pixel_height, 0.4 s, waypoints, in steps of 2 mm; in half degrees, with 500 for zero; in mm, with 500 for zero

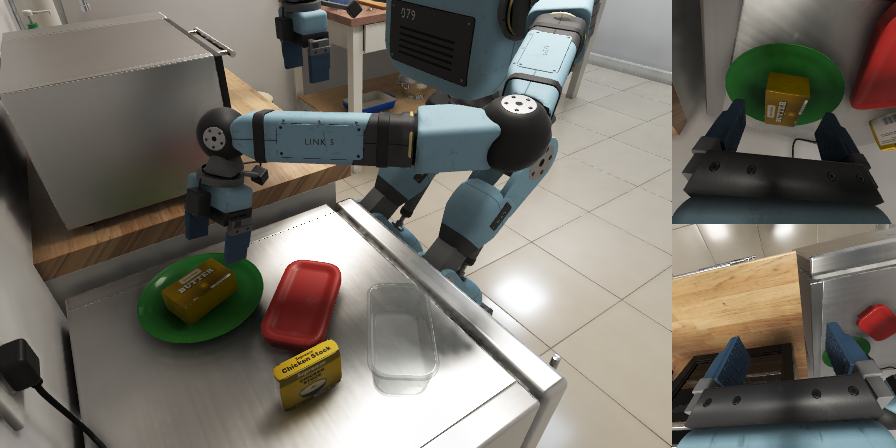R -66 260 842, 0 100 0, 52 0 -85, 94. L -205 433 533, -20 95 -25, 78 0 -63, 86. Camera 1376, -2 60 80, 100 3 0

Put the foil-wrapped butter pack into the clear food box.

R305067558 L213267450500499500500
